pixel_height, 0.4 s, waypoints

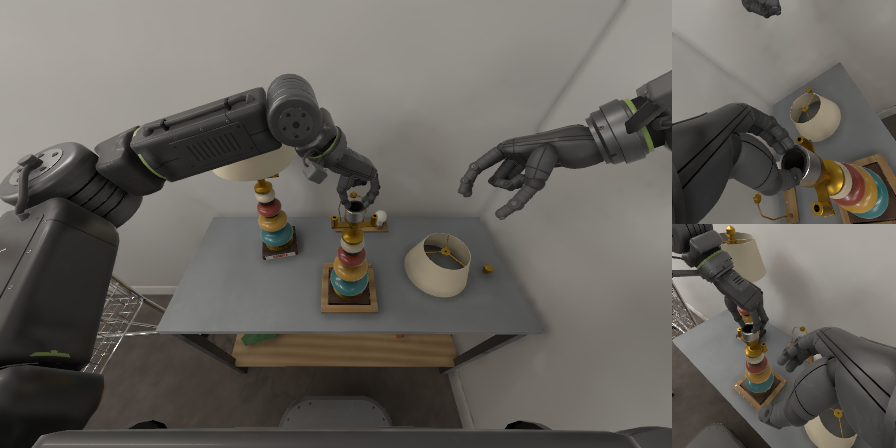R 206 207 235, -48 82 -31, -32 17 93, 48, tips 12 8 105, 20 69 105, 5 70 106, -8 33 55, -18 33 50. L 39 294 323, -1 100 1, -96 -1 -29, 23, tips 12 -23 104, 20 -57 105, 5 -60 106, -8 -34 55, -18 -33 50. Base. Head 0 48. Camera 657, 0 74 67, 100 0 0

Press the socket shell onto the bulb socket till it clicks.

R483197450500500500499t500500500m500500500r500500499l500500499 L355204356499500500485t502489497i500505499m500508498r500500497l500500498 B500500500
